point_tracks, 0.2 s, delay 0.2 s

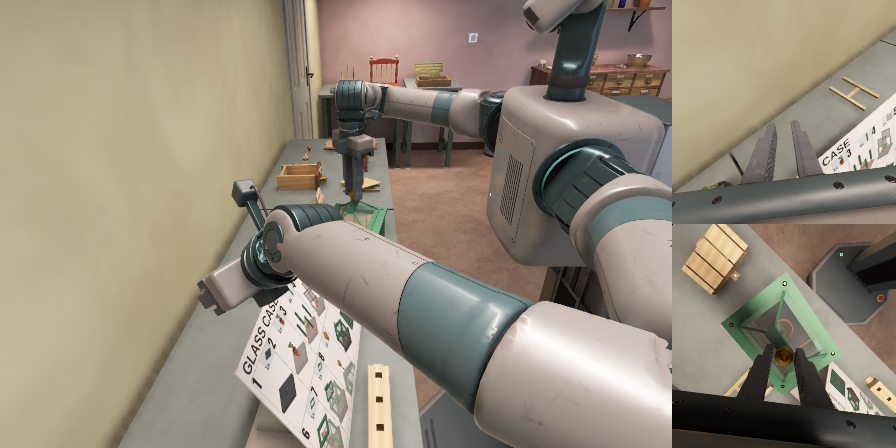R 48 -85 1083, 5 87 49, 50 40 -77, 32. L -181 105 599, -58 35 74, 62 -41 68, 22. Base. Camera 724, -4 -87 -49
0: (351.4, 149.6, 1.024)
1: (347.5, 188.6, 1.103)
2: (357.7, 195.1, 1.063)
10: (248.1, 272.2, 0.510)
11: (226.3, 285.4, 0.613)
12: (203.4, 300.1, 0.584)
base: (0.000, 0.000, 0.000)

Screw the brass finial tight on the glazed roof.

0: (351.7, 149.5, 1.025)
1: (348.3, 189.2, 1.099)
2: (356.9, 194.5, 1.066)
10: (248.1, 272.1, 0.510)
11: (226.2, 285.4, 0.613)
12: (203.3, 300.0, 0.584)
